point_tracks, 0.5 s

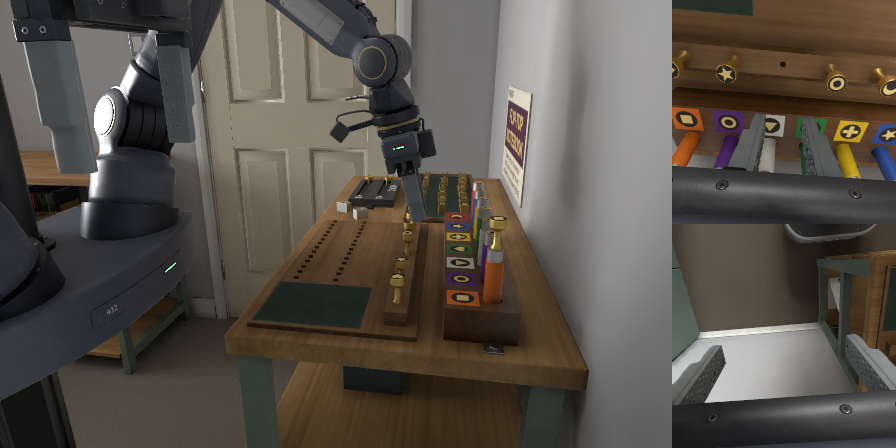R -141 -61 336, 3 95 32, 22 -32 92, 110. L 126 -22 724, 27 93 26, 21 -32 92, 32. Base. Camera 1136, -3 -95 -32
0: (105.1, -54.6, 0.298)
1: (68.3, 153.8, 0.276)
2: (182.9, 125.7, 0.396)
10: (399.0, 131.4, 0.693)
11: (418.2, 203.5, 0.748)
12: (416.4, 213.4, 0.700)
base: (0.000, 0.000, 0.000)

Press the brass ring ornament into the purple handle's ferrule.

0: (105.6, -54.6, 0.298)
1: (68.6, 153.5, 0.276)
2: (183.0, 125.7, 0.396)
10: (390.5, 149.0, 0.757)
11: (408.7, 214.1, 0.813)
12: (406.4, 224.0, 0.764)
